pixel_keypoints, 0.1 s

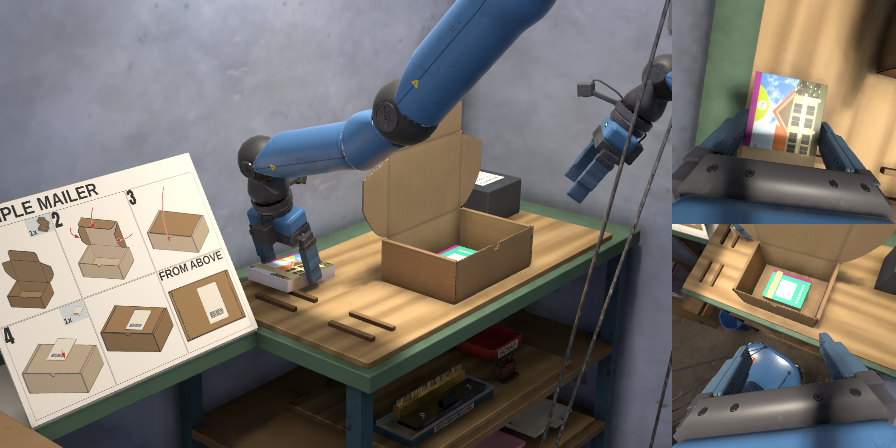R 401 -68 1850, -56 74 37, 17 -33 93, 94. L -78 75 1921, 20 81 55, 77 22 -60, 94. Base. Camera 1606, 0 -94 -34

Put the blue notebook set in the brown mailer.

R784355500 L439479500470571506439555494
